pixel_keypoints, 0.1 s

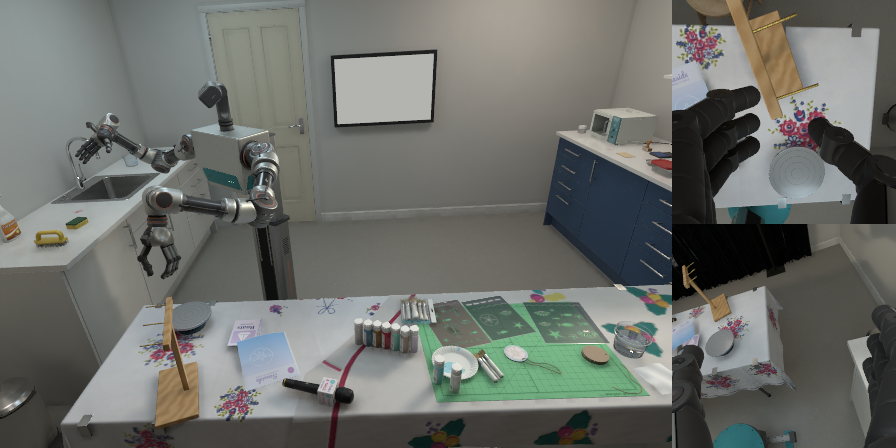R -1126 -327 1872, 5 78 -62, -96 20 19, 126, tips 0 -75 145, 23 74 147, 0 74 147, -23 74 147. L -561 151 1269, -2 99 12, -100 -3 8, 37, tips 0 28 144, 23 -27 146, 0 -27 146, -23 -27 146. Base. Camera 1081, -5 -90 -44

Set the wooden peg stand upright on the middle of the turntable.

R268370500 L320524496315581489333579495t500500500i500500500m500500500r500500500 B500500500
